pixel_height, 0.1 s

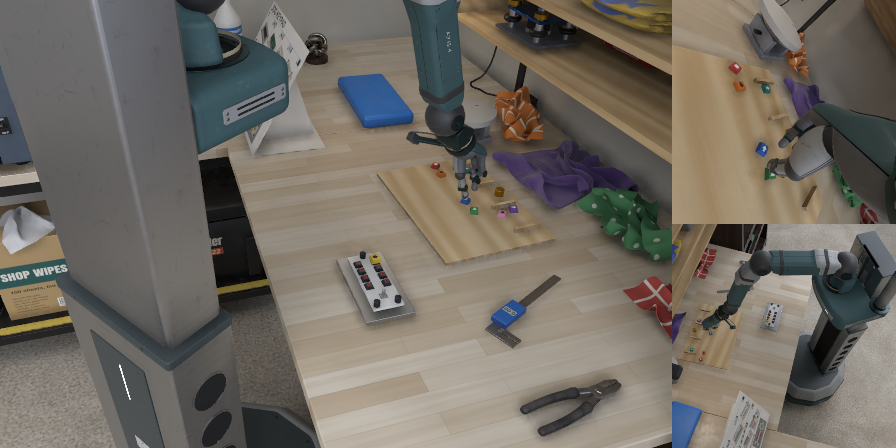R 307 709 1102, 12 98 -13, 68 1 74, 11, tips 15 28 125, 15 66 125, 7 43 74. Base. Camera 761, 1 59 81, 100 -2 0

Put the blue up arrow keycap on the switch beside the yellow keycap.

R469188051500500499501t500500500i500500500m500500500 B500500500
